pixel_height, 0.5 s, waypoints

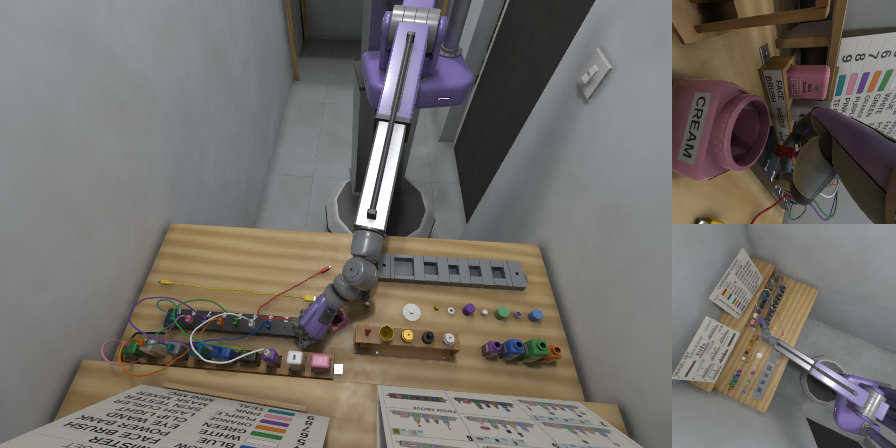R -115 850 244, -73 67 15, -20 1 -98, 0, tips 14 36 103, 19 61 104, 7 32 70, -8 29 63, -17 31 56. Base. Camera 891, -2 83 55, 100 2 0

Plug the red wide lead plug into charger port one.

R297325036500507504500t507521486i505478484m500500500r500501500l501500500 B500500500
